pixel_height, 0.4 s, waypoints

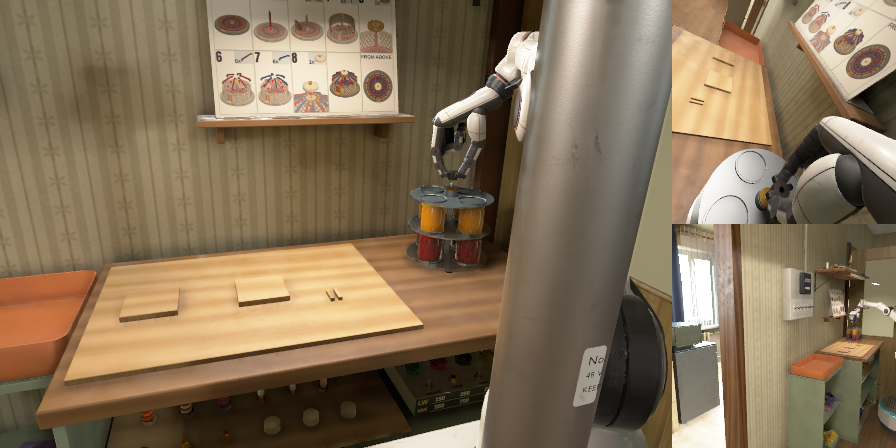R 278 220 1051, 0 100 1, -96 0 27, 8, tips 21 47 176, 22 89 178, 9 63 89, -14 60 80, -31 59 72. Base. Camera 443, 0 32 95, 100 -1 0

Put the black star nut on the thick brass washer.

R452175208499500500492t504534487i505465486m500500500r499500500l501500500 B500500500
